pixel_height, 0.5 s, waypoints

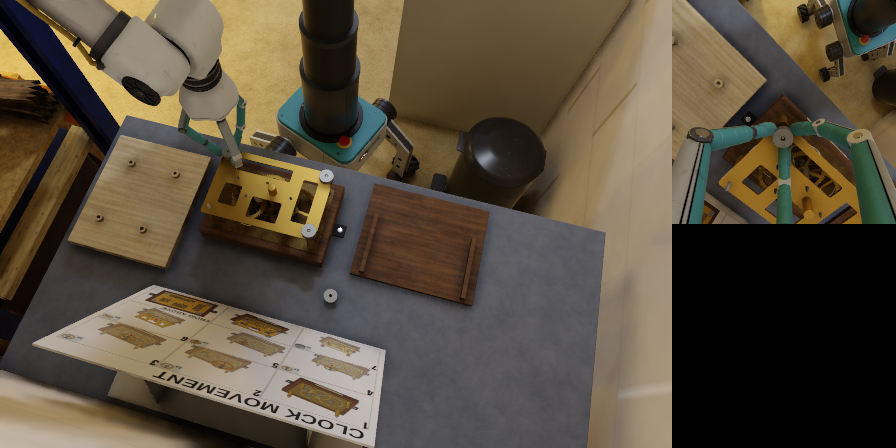R -187 785 460, 0 100 0, 100 0 -1, 20, tips 0 -17 199, 13 7 199, -14 9 200. Base. Camera 872, 0 93 38, 100 0 0

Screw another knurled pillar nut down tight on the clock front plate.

R228150087500402500510t500495500i503502500m496502500 B500500500
